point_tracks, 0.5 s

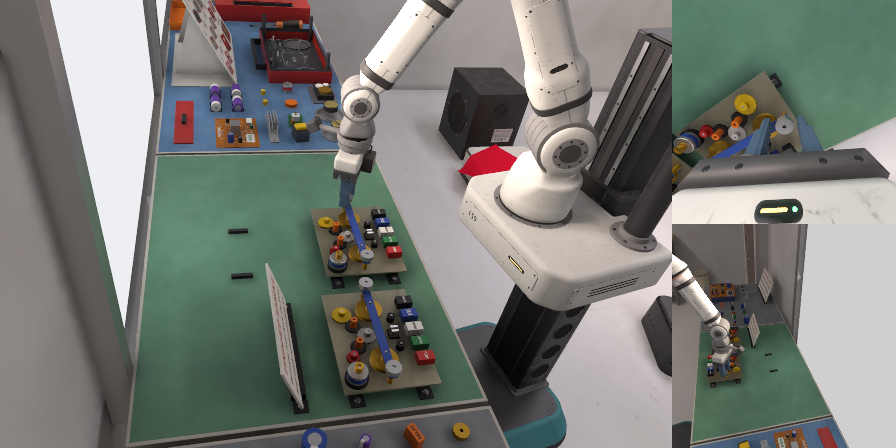R 24 -60 1127, -9 77 63, 28 -59 76, 37. Base. Camera 730, 10 -77 -63
0: (352.7, 145.8, 1.051)
1: (342.6, 202.1, 1.106)
2: (349.6, 187.2, 1.149)
base: (0.000, 0.000, 0.000)

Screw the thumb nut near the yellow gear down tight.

0: (352.6, 145.6, 1.051)
1: (344.8, 197.1, 1.119)
2: (347.3, 191.8, 1.134)
